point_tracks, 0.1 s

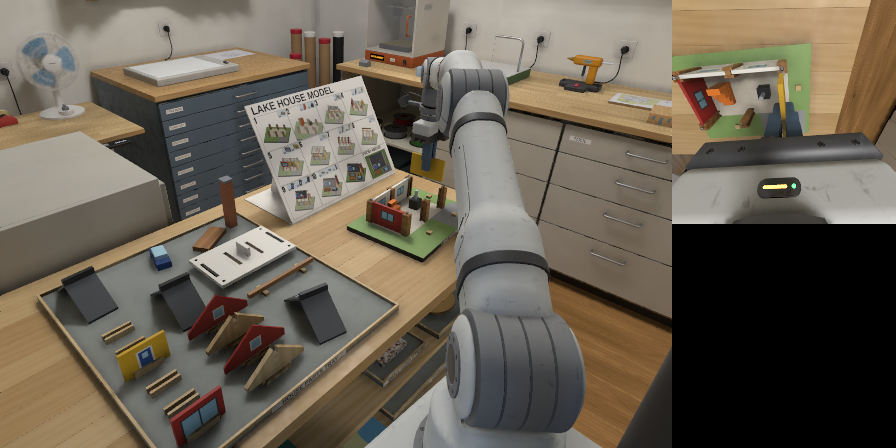R 230 -148 1142, -1 86 52, 63 -40 67, 5. Base. Camera 585, 1 -85 -52
0: (432.2, 117.4, 1.080)
1: (423.9, 165.6, 1.134)
2: (428.9, 162.5, 1.151)
base: (0.000, 0.000, 0.000)

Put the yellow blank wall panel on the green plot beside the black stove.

0: (432.0, 119.3, 1.084)
1: (424.4, 166.9, 1.139)
2: (428.4, 164.4, 1.153)
